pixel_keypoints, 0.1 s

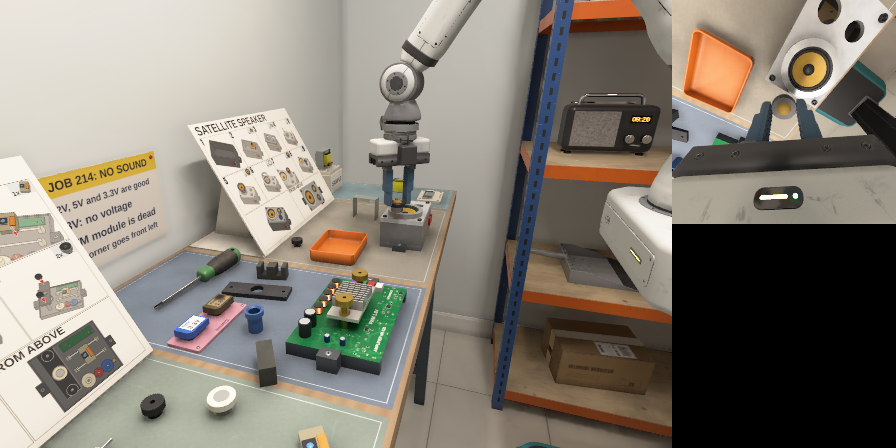R 126 -52 816, 1 94 34, 96 -11 27, 30. Base. Camera 357, -1 -93 -35

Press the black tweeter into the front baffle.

R565366562555451563571449558 B500500500
